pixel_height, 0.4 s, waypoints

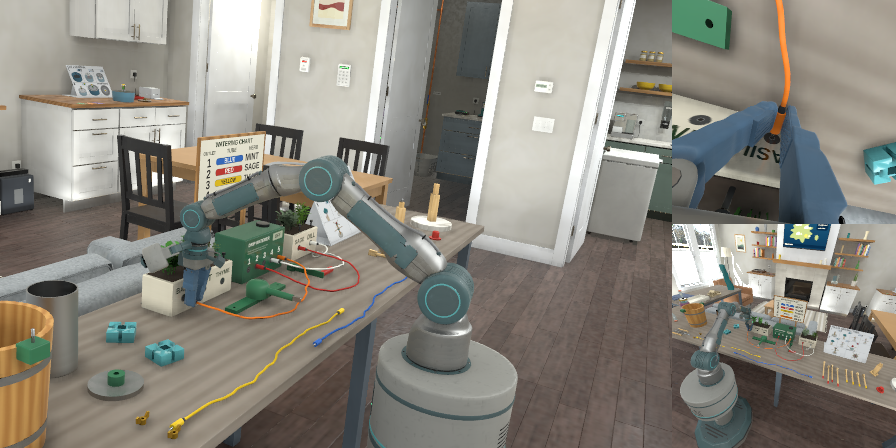R -330 697 1656, -3 100 2, -44 1 -90, 10. Base. Camera 743, 3 25 97, 99 -11 0

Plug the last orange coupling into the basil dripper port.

R187298048500500500490 B500500500
